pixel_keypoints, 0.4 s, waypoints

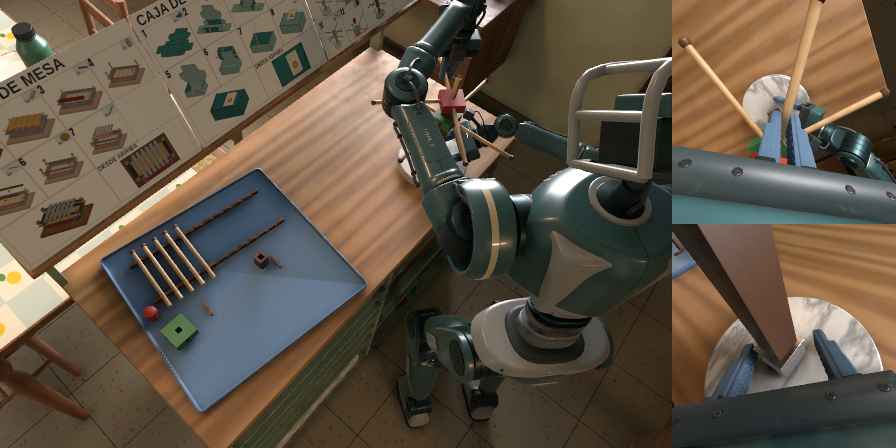R 280 -200 1397, -87 31 38, -7 -84 53, 67. L 286 -389 1263, -5 53 85, 100 -3 8, 9. Base. Camera 1916, 4 -54 -84

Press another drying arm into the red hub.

R634379512597422516592388515 L620221498612280498605280498 B500500500
